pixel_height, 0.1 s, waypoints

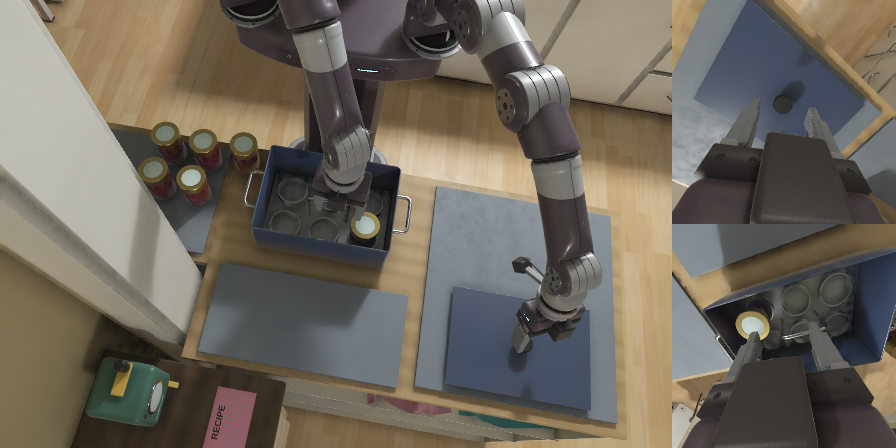R 48 931 430, 0 100 0, -97 0 26, 68. L 418 978 191, 8 96 -26, -95 0 -30, 65. Base. Camera 1080, 4 92 39, 100 -4 0

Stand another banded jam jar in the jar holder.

R306193155500512501503 L535337102500500500500 B501500500
